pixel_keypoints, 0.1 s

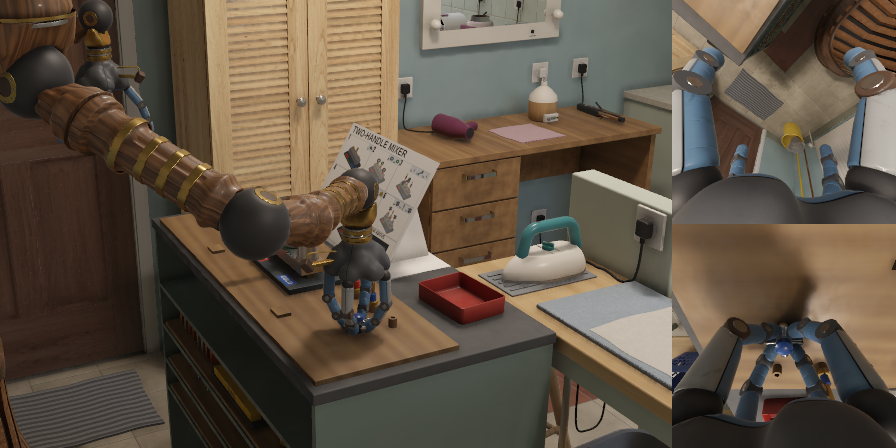R 42 198 1913, 1 94 35, 33 -33 88, 23, tips 0 -21 178, 21 0 179, 0 22 178, -21 0 179. L -573 -231 2360, 0 94 35, 43 31 -85, 195, tips 0 110 179, 110 0 179, 0 -110 179, -110 0 179. Base. Camera 884, -1 -94 -35

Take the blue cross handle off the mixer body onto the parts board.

R520563500515653497524636503t500492501i509500500m500508501r491500500 L267290500281376500261347500 B500500500
